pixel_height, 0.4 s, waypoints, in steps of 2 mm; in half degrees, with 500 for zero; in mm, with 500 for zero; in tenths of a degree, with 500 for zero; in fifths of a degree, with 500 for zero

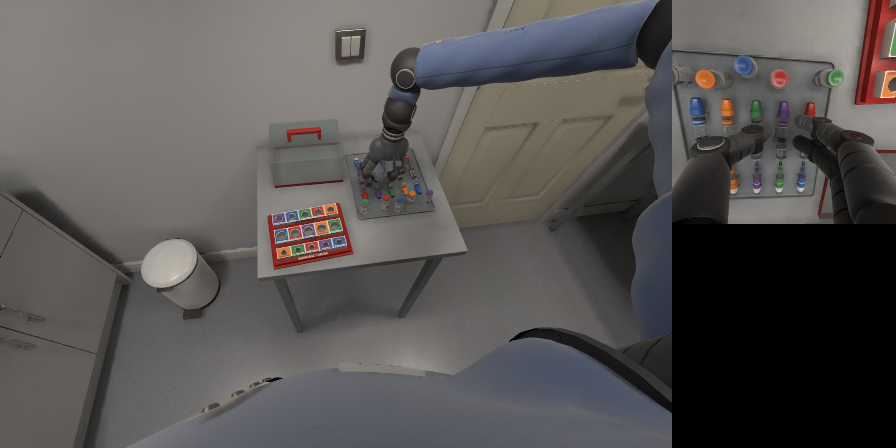R 136 759 647, -8 100 -2, -99 -8 -13, 24, tips 0 -24 177, 15 22 178, -15 23 178. Base. Head -8 57. Camera 1676, 0 84 54, 100 0 0

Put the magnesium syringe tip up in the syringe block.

R379181452500500500501t500500500i500500500m500500500 B500500500 E500499
